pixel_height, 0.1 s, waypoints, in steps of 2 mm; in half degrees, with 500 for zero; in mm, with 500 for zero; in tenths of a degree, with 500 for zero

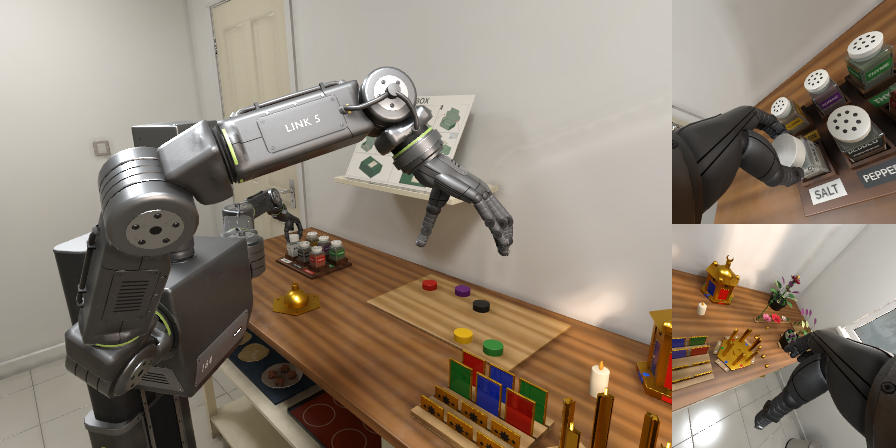R 151 192 535, 0 100 0, 96 0 -28, 81, tips 13 -10 103, 18 89 104, 3 90 105, -11 90 102, -24 88 86. L -194 536 1632, -1 100 0, -65 -1 -76, 41, tips 13 -12 105, 20 -65 105, 5 -66 105, -8 -34 51, -18 -33 46. Base. Camera 1491, -1 29 96, 100 5 0

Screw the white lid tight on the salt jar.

R460241650500500500500 L293237477501513499485t500487498i500506499m500507498r500500499l500499498 B500500500
